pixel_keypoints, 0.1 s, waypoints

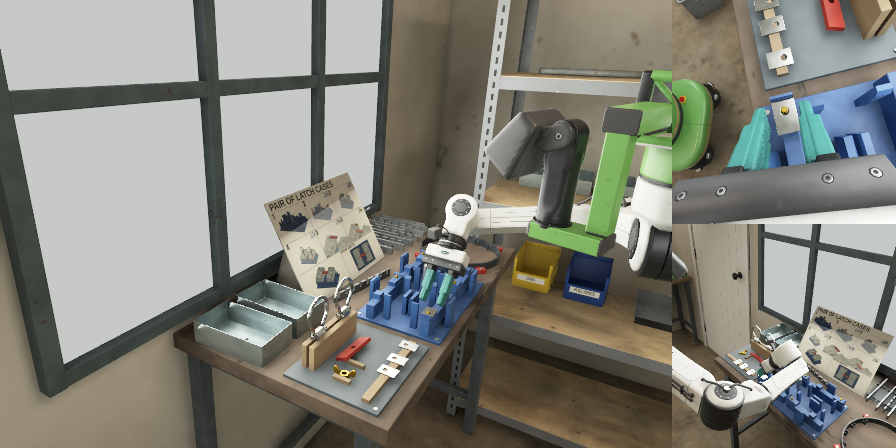R 228 174 1131, -37 90 -21, -81 -21 54, 33. Base. Camera 630, 2 -94 -34

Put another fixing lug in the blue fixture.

R614537455600612459582600467 B500500500
